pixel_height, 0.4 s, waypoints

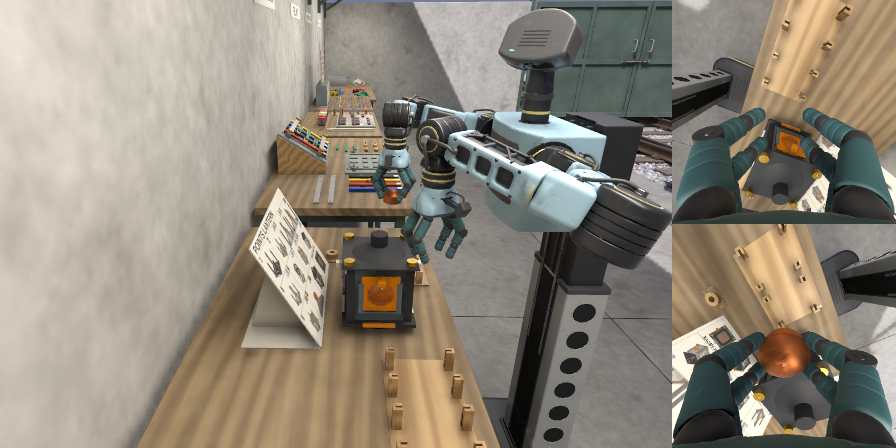R 159 408 1182, 0 100 1, 88 0 -47, 38, tips 19 -27 131, 19 27 130, -19 28 131, -19 -27 131. L 185 380 766, 1 100 0, -94 1 -35, 38, tips 19 27 131, 19 -27 131, -19 -26 131, -19 27 131. Base. Camera 676, 0 39 92, 100 0 0

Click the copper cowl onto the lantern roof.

R382211268499465500486t500509498i500484496m500484496r500517496 L431249296500500500501t500501500m500500500r500500500 B500500500
